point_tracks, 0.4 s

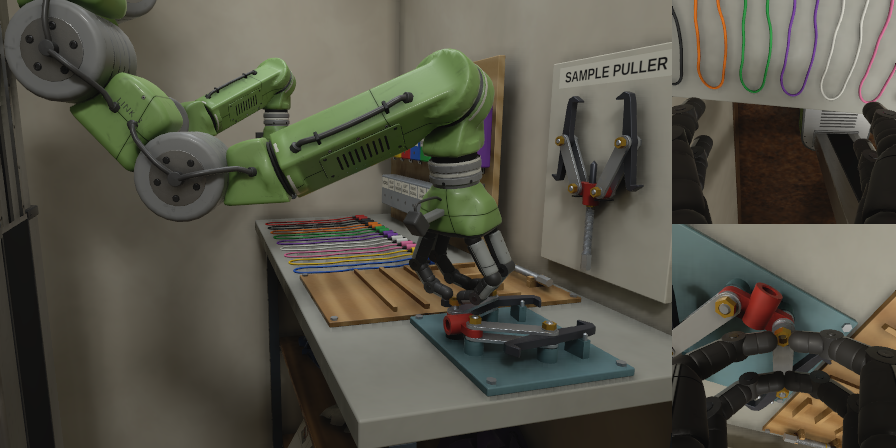R 161 92 645, 13 95 30, -69 -12 71, 7, tips 19 -12 130, 18 11 130, -18 6 130, -18 -6 130. L -136 -80 1205, 1 98 18, 31 17 -94, 126, tips 18 74 147, 18 -74 147, -18 -74 147, -18 74 147. Base. Camera 259, -1 -98 -18
0: (456.4, 204.8, 0.609)
1: (472.1, 298.3, 0.635)
2: (453.1, 293.4, 0.654)
3: (0.019, -0.012, 0.130)
4: (0.018, 0.011, 0.130)
5: (-0.018, 0.006, 0.130)
6: (-0.018, -0.006, 0.130)
10: (276.0, 137.4, 1.184)
11: (284.1, 192.6, 1.137)
12: (271.4, 185.8, 1.274)
13: (0.018, 0.074, 0.147)
14: (0.018, -0.074, 0.147)
15: (-0.018, -0.074, 0.147)
16: (-0.018, 0.074, 0.147)
base: (0.000, 0.000, 0.000)

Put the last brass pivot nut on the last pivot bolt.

0: (455.5, 205.6, 0.612)
1: (470.2, 303.5, 0.620)
2: (468.6, 298.3, 0.640)
3: (0.019, -0.008, 0.129)
4: (0.018, 0.005, 0.127)
5: (-0.018, 0.001, 0.127)
6: (-0.018, -0.001, 0.127)
10: (275.9, 137.3, 1.184)
11: (284.0, 192.6, 1.137)
12: (271.3, 185.8, 1.274)
